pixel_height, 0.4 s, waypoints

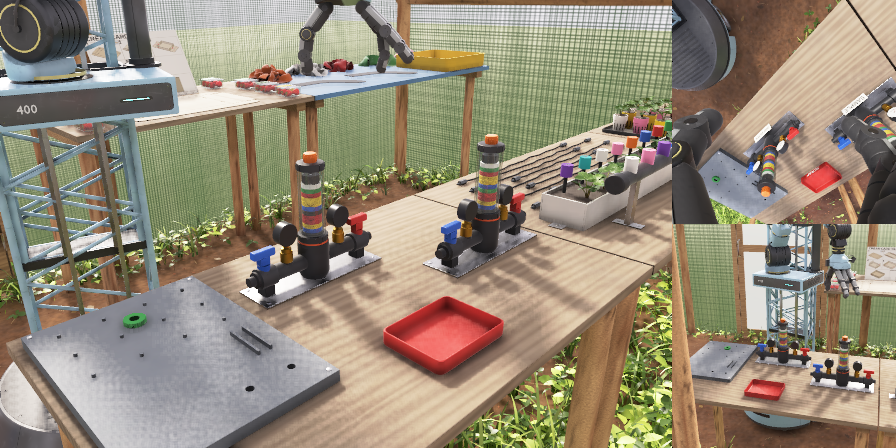R 15 136 1202, 0 100 0, 99 0 -12, 126, tips 0 -77 176, 30 125 157, 0 73 178, -30 125 157. Camera 459, -1 37 93, 100 2 0

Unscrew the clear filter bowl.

R338073308499576501473t500511500i500500500m500482500r500500500
